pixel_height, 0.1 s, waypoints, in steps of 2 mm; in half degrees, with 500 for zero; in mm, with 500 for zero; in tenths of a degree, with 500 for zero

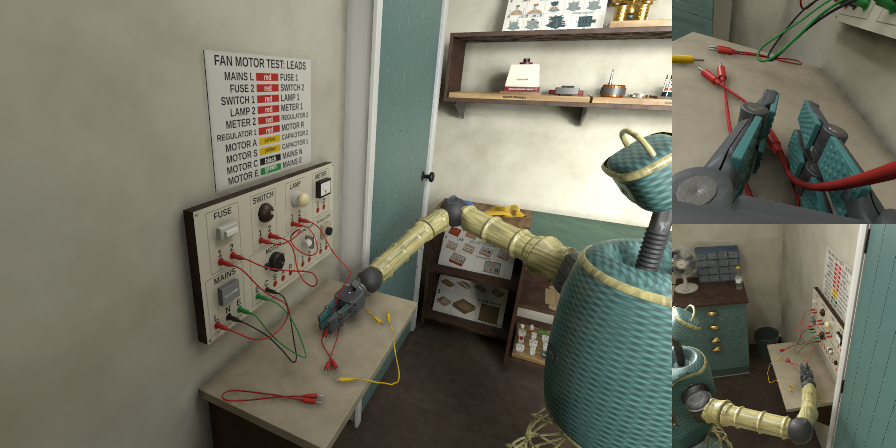R -12 684 1016, -59 20 -78, -80 -1 60, 22. Base. Camera 1500, 1 34 94, 100 -2 0

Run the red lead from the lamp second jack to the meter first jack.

R327321408500501500480 B500500500
